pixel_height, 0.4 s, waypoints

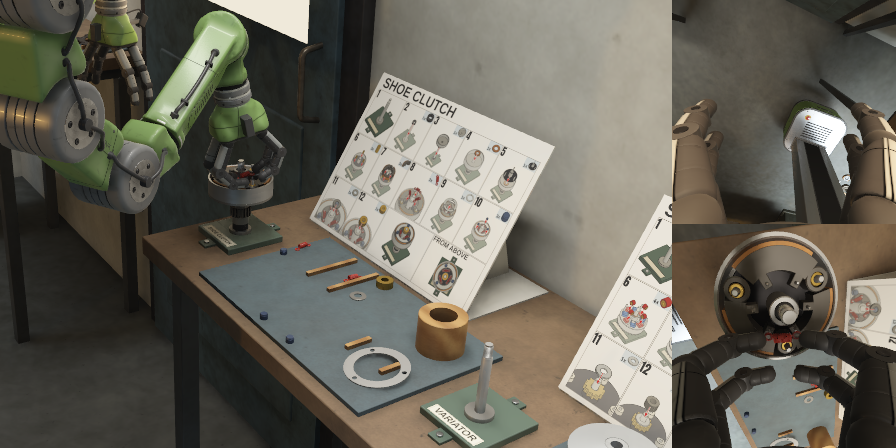R -110 639 1489, 19 98 9, 87 -20 45, 28, tips 18 -23 132, 18 21 132, -18 17 130, -18 -16 130. L -403 594 1814, 0 100 0, 82 0 -58, 126, tips 18 74 147, 18 -74 147, -18 -74 147, -18 74 147. Base. Camera 762, 2 43 90, 100 -5 0

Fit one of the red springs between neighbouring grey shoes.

R249183119500499501484t500504498i500495498m500498500r500500500 L114087168500500500500 B500500500
